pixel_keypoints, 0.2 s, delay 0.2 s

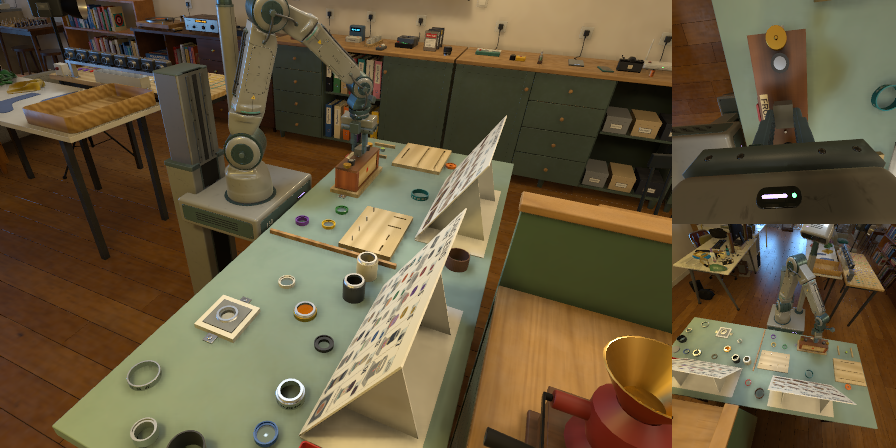R 80 -260 1430, 3 77 64, 91 25 -34, 25. Base. Camera 680, 2 -84 -54

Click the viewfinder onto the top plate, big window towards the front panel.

R522342503519389500524391506 B500500500
